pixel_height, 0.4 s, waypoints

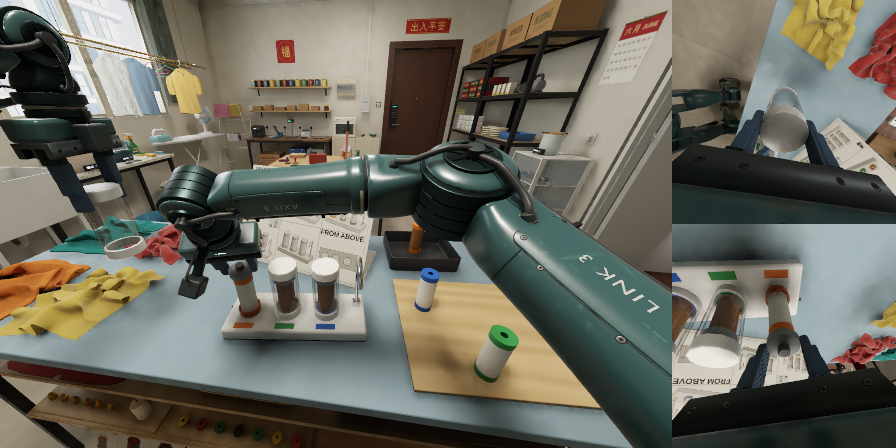R -191 279 354, -10 87 48, -98 0 -20, 43. L -395 134 355, -1 100 -1, -4 1 100, 55. Base. Head -5 28. Camera 432, 0 46 89, 100 0 0

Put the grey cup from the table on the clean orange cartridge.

R240268146500500500490 L100197297500501499490 B501500500
